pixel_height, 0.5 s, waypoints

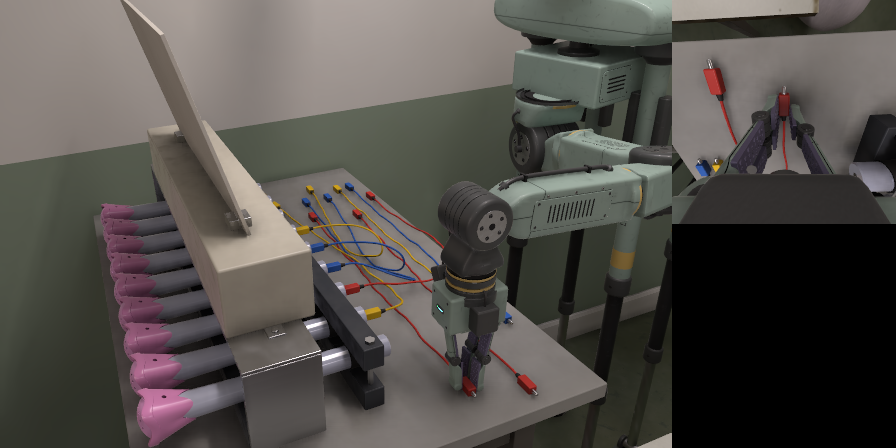R 156 580 676, 0 100 0, -94 0 -34, 12. Base. Camera 600, -2 45 89, 100 4 0

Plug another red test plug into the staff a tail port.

R463359042500502500488 B500500500
